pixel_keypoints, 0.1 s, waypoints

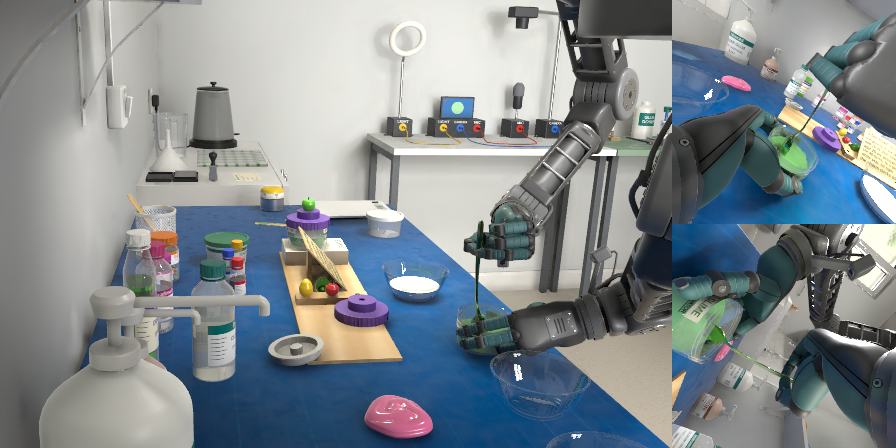R 196 39 989, -86 14 -49, 51 16 -84, 0, tips 18 39 105, 20 50 107, 7 45 63, -10 43 56. L 224 159 1037, -61 25 75, 75 -12 65, 71, tips 15 -6 124, 24 -91 125, 6 -91 125, -10 -43 56. Base. Camera 433, 3 -97 -25

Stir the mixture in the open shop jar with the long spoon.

R690513527626528529636532529t502515491i503487491r500500500 L714637500662648496631664505t502466495i499518500m499516498r500500500 B500500500
